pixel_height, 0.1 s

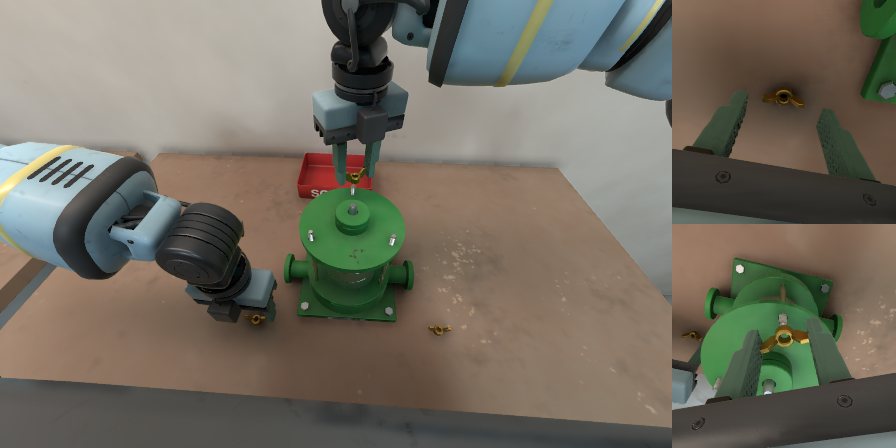R 30 247 314, 0 100 0, 93 0 38, 39. L -151 436 160, 0 100 0, 99 0 -12, 62. Base. Camera 483, 0 77 64, 100 0 0

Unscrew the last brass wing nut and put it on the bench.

R353170237500500500485 L250311047500500500500
